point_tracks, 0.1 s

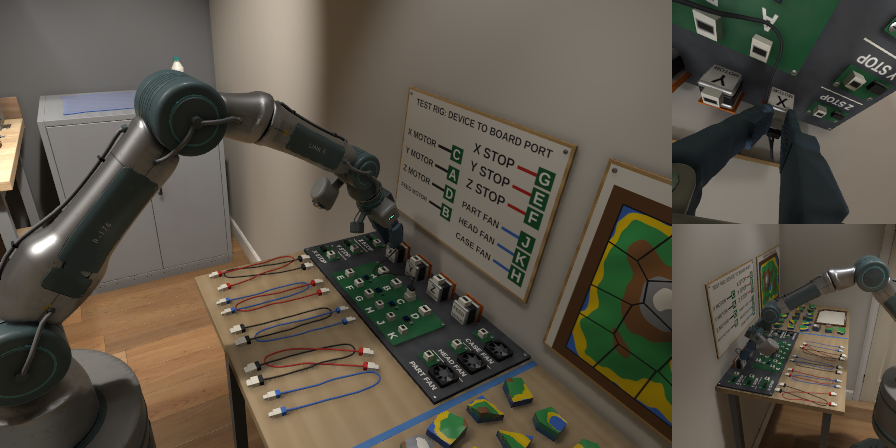R 129 34 1085, 36 61 71, -58 -44 68, 15. Base. Camera 628, 5 -87 -49
0: (373.4, 205.5, 1.000)
1: (393.0, 240.3, 1.073)
2: (383.5, 233.6, 1.097)
base: (0.000, 0.000, 0.000)

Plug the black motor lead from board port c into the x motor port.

0: (373.8, 207.9, 1.003)
1: (390.4, 241.3, 1.081)
2: (385.0, 237.4, 1.095)
